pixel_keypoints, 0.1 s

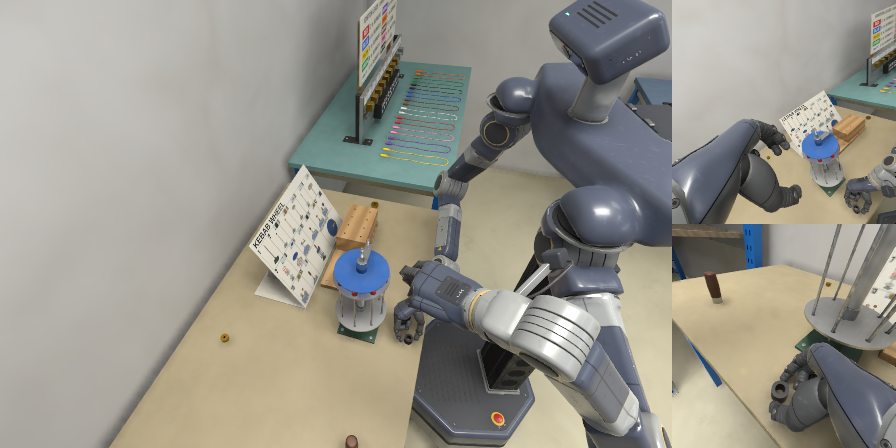R 220 343 1082, 7 96 26, -100 8 -3, 17, tips 15 24 124, 16 70 125, 6 43 73, -9 40 65, -21 39 59. L 165 115 607, 5 35 94, 77 58 -26, 50, tips 14 -14 124, 24 -79 126, 6 -80 125, -10 -40 66, -21 -39 60. Base. Camera 1753, -4 -71 -71

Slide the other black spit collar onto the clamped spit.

R570614500578666500563668500t500496500i500505500m499500501r500500500l500500501 L612578500612618501579581499t500500500i500500500r500500500l501500499 B500500500
